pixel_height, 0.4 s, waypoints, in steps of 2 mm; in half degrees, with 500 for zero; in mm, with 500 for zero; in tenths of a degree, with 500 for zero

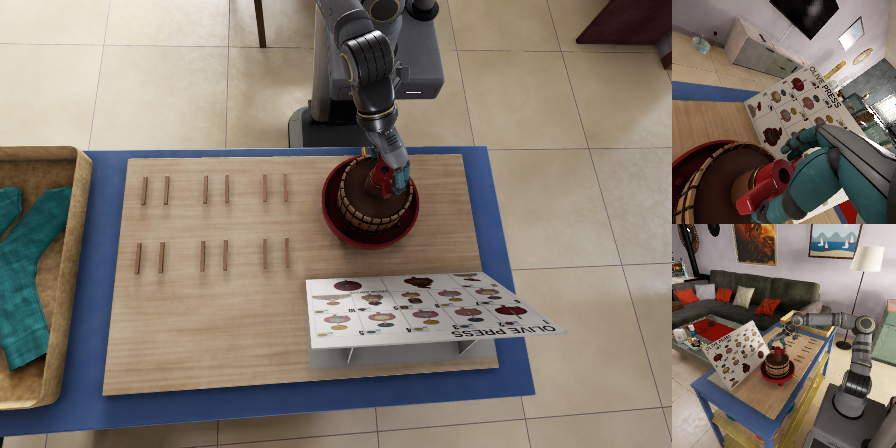R 150 652 318, 0 100 1, 50 0 -86, 64, tips 12 1 104, 18 77 105, 3 77 105. Base. Camera 1692, 8 95 31, 100 -9 0

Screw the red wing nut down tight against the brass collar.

R386170520500532500499t503501501i500500500m500500501 B500500500
